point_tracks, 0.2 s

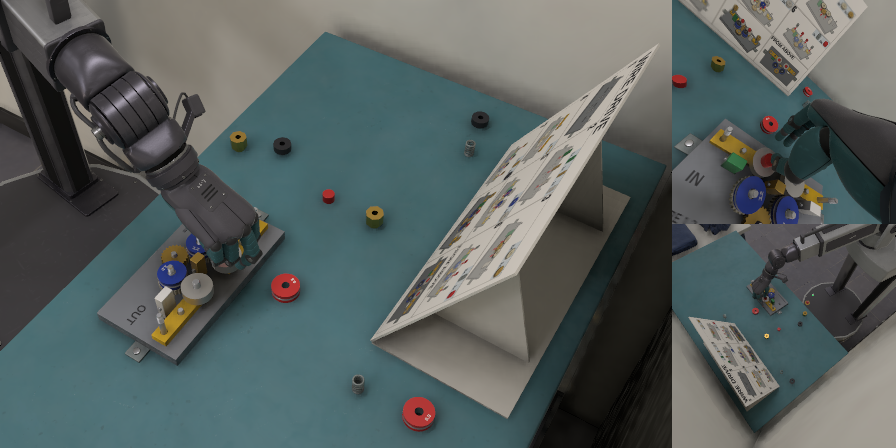R -132 34 1035, -1 63 78, 85 42 -33, 19, tips 15 31 121, 24 65 123, 6 65 123, -8 31 78, -18 32 70. Base. Camera 890, 1 -63 -77
0: (223.0, 187.4, 0.942)
1: (220.1, 242.8, 1.041)
2: (244.6, 255.8, 1.029)
3: (0.015, 0.031, 0.121)
4: (0.024, 0.065, 0.123)
5: (0.006, 0.065, 0.123)
6: (-0.008, 0.031, 0.078)
7: (-0.018, 0.032, 0.070)
base: (0.000, 0.000, 0.000)

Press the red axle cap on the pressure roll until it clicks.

0: (224.0, 186.9, 0.943)
1: (218.4, 241.0, 1.044)
2: (248.8, 257.0, 1.028)
3: (0.016, 0.024, 0.123)
4: (0.024, 0.068, 0.123)
5: (0.007, 0.068, 0.123)
6: (-0.008, 0.031, 0.077)
7: (-0.017, 0.032, 0.070)
